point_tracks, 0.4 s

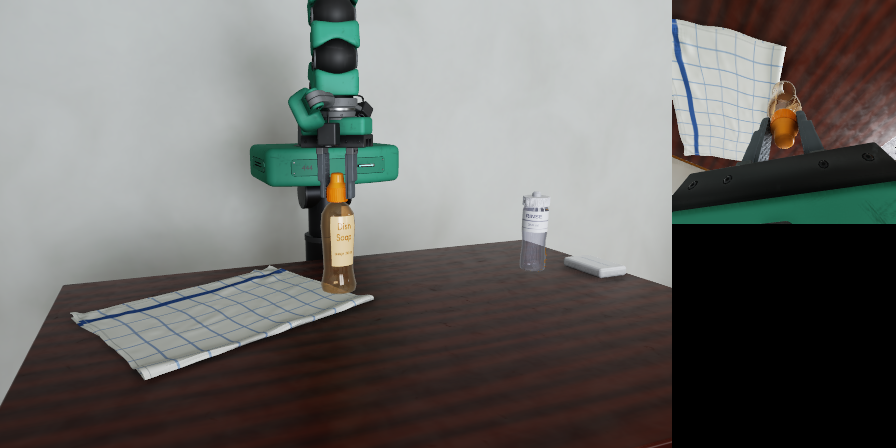R 3 -56 899, 2 98 19, 93 5 -37, 34. Camera 347, -1 -98 -20
0: (335.4, 117.1, 0.876)
1: (321.9, 189.3, 0.909)
2: (351.8, 190.3, 0.889)

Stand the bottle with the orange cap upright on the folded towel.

0: (274.0, 118.3, 0.870)
1: (264.0, 190.7, 0.904)
2: (289.0, 192.2, 0.882)
